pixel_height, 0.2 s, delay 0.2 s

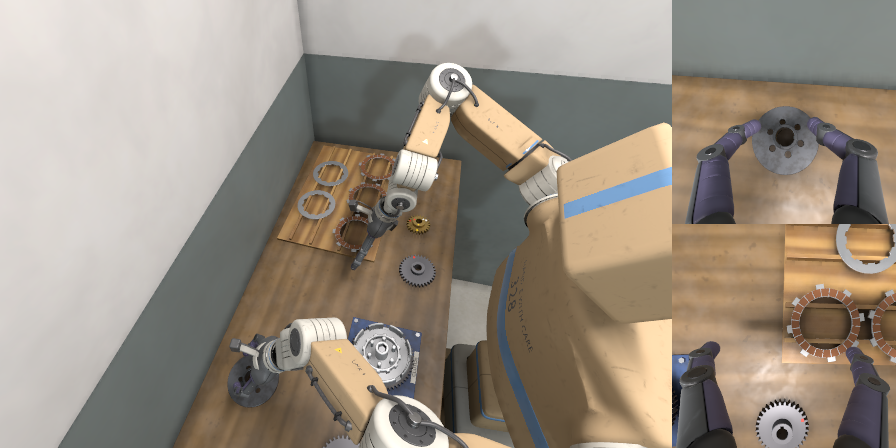R 32 803 566, -35 93 12, 31 0 95, 126, tips 0 -82 142, 0 81 143. L -245 809 239, -64 77 9, 14 0 99, 54, tips 0 36 146, 0 -35 147. Base. Camera 896, -4 79 61, 100 5 0

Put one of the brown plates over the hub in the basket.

R362225087498536496500t500499500i500500500 L242367087500500500499t500499500i500500500 B500500500
